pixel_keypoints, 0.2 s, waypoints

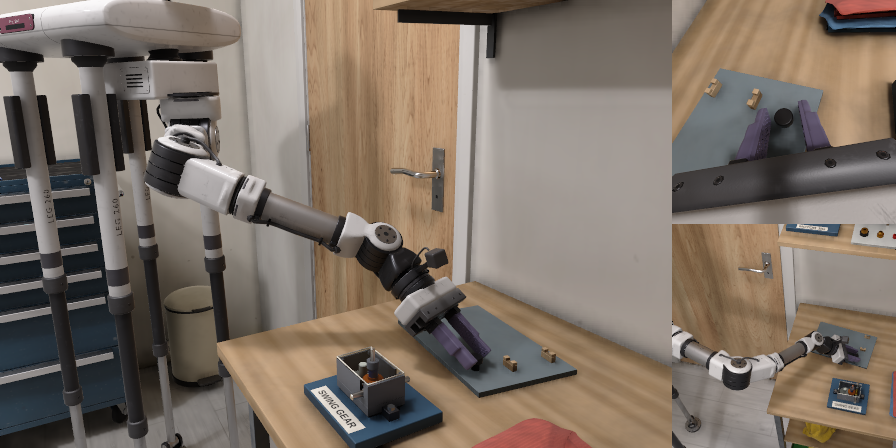R 206 194 800, 61 70 -38, -67 20 -71, 33. Base. Camera 428, -3 -97 -25

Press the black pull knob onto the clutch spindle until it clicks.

R583602500639689485632696515 B500500500
